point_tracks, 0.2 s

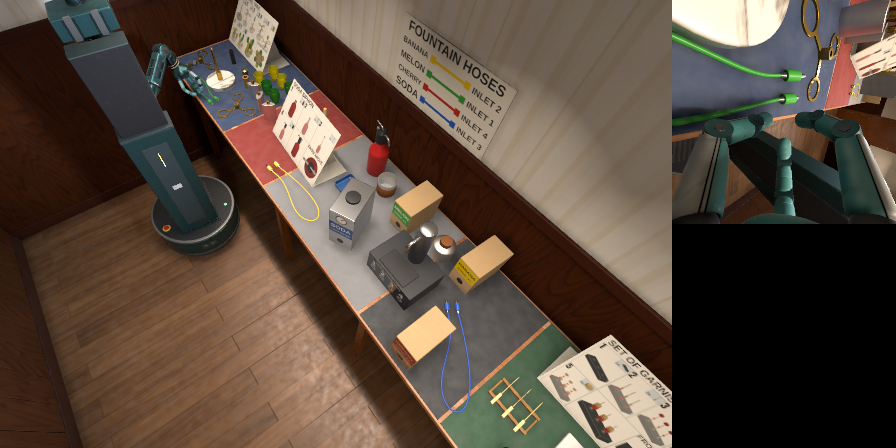R -745 -716 1955, 59 74 32, 12 32 -94, 32, tips 0 -24 152, 21 12 152, -21 12 152. Base. Camera 1374, 2 -52 -86
0: (180.5, 70.7, 1.916)
1: (197.9, 90.3, 1.980)
2: (195.6, 90.0, 1.931)
3: (0.000, -0.024, 0.152)
4: (0.021, 0.012, 0.152)
5: (-0.021, 0.012, 0.152)
base: (0.000, 0.000, 0.000)

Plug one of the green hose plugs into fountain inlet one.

0: (181.0, 69.5, 1.914)
1: (198.7, 89.0, 1.974)
2: (195.6, 88.9, 1.925)
